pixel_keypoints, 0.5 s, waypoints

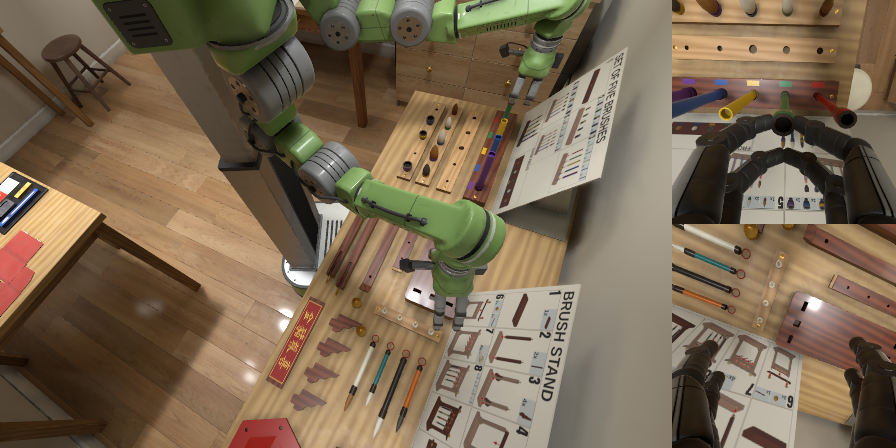R 220 132 683, 15 47 87, 7 -88 47, 126, tips 18 -74 147, 18 74 147, -18 74 147, -18 -74 147. L 497 -339 901, 13 48 87, 45 -81 38, 15, tips 19 14 145, 18 -16 146, -18 -4 142, -18 5 142. Base. Camera 866, -15 -47 -87

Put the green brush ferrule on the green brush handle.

R615563500i500500500m500500500r500500500 L698258514682311511680321515t500501500i500499500m500499500r500501500 B500500500
